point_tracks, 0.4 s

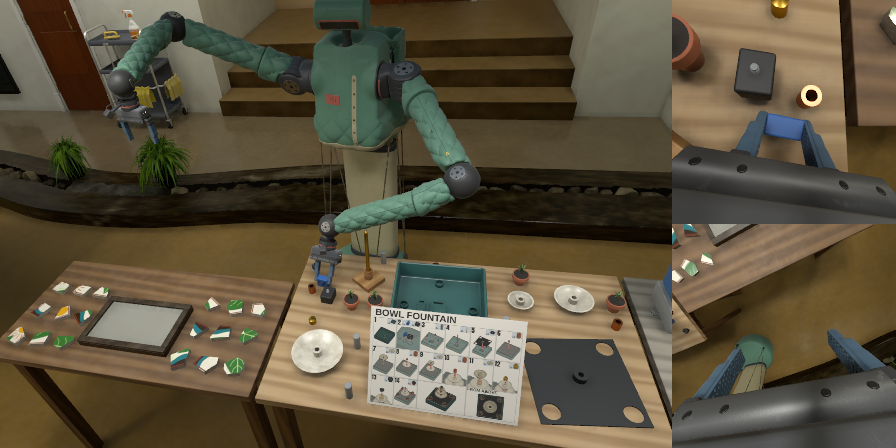R -707 -313 1675, 9 78 62, -92 -16 34, 110. L -48 210 1741, -13 97 18, -91 -19 37, 44. Base. Camera 1263, -9 -78 -62
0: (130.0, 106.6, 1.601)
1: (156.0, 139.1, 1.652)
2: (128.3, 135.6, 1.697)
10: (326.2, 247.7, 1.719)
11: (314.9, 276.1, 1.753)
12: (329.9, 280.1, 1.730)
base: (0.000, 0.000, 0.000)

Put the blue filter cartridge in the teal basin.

0: (130.0, 106.6, 1.601)
1: (156.0, 139.2, 1.652)
2: (128.3, 135.7, 1.697)
10: (325.7, 236.6, 1.683)
11: (316.2, 266.8, 1.712)
12: (329.6, 269.3, 1.695)
